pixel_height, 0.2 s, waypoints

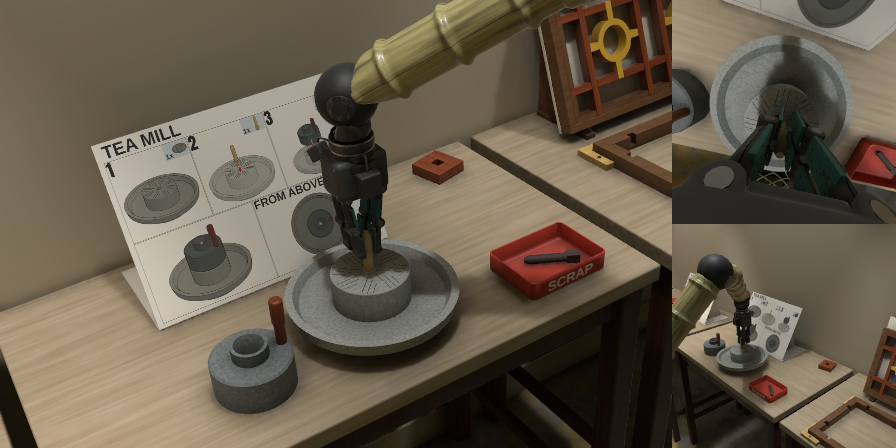R -31 725 1076, 1 100 0, 88 0 48, 14. Camera 858, -5 54 84, 100 9 0

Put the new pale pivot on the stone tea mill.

R361241127500500500486
